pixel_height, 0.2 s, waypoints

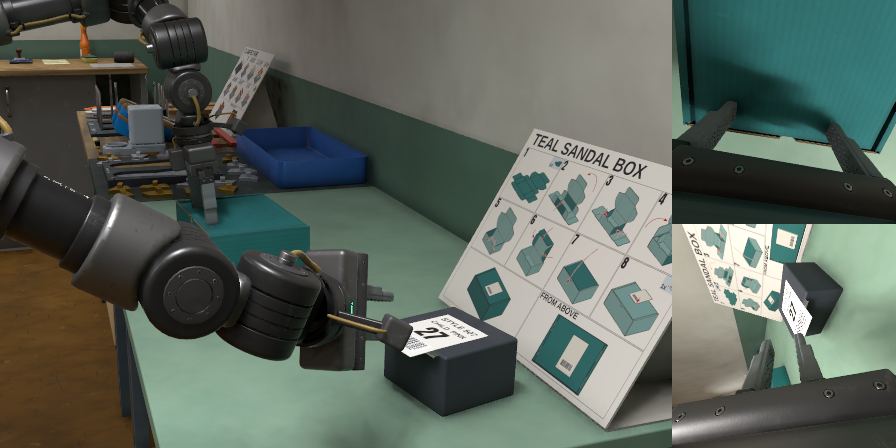R 50 324 801, 50 35 79, -3 92 -40, 26. L -227 368 1386, 9 99 4, 35 0 -94, 110. Base. Camera 463, 0 27 96, 100 -1 0

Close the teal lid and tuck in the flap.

R380313140501500499500 L203208095500500500501 B500500500
